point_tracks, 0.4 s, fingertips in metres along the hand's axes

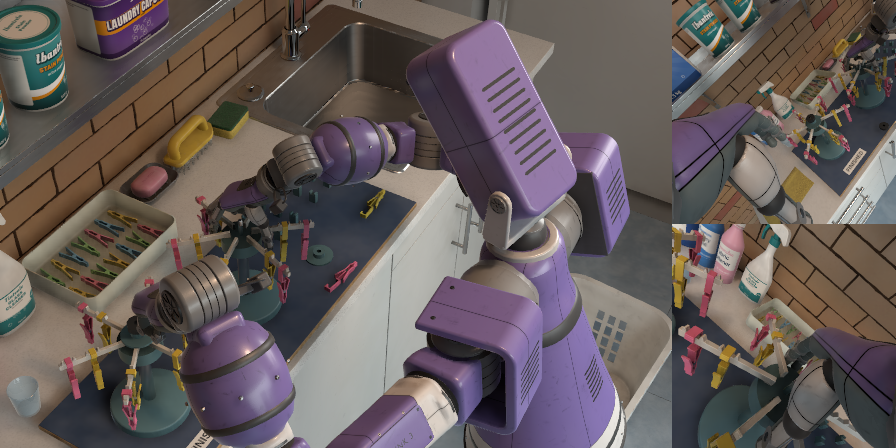R -170 22 1872, -1 73 68, -94 -24 24, 90, tips 15 -6 124, 24 99 125, 6 99 125, -10 40 66. L -205 157 1340, -1 73 68, 62 54 -57, 90, tips 15 6 124, 23 -99 125, 6 -99 125, -10 -40 66. Base. Camera 1477, 1 -73 -68
0: (237.5, 184.9, 1.790)
1: (268.9, 242.6, 1.859)
2: (213.2, 227.8, 1.885)
3 thumb: (0.015, -0.006, 0.124)
4 index: (0.024, 0.099, 0.125)
5 middle: (0.006, 0.099, 0.125)
6 ring: (-0.010, 0.040, 0.066)
10: (167.2, 279.6, 1.258)
11: (200.0, 370.2, 1.309)
12: (154.6, 318.9, 1.371)
13 thumb: (0.015, 0.006, 0.124)
14 index: (0.023, -0.099, 0.125)
15 middle: (0.006, -0.099, 0.125)
16 ring: (-0.010, -0.040, 0.066)
base: (0.000, 0.000, 0.000)

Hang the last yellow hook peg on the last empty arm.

0: (236.3, 169.3, 1.766)
1: (268.2, 228.4, 1.834)
2: (211.6, 213.6, 1.860)
10: (167.5, 279.6, 1.258)
11: (200.3, 370.3, 1.308)
12: (154.8, 318.8, 1.371)
14 index: (0.024, -0.099, 0.126)
15 middle: (0.006, -0.100, 0.126)
16 ring: (-0.010, -0.041, 0.066)
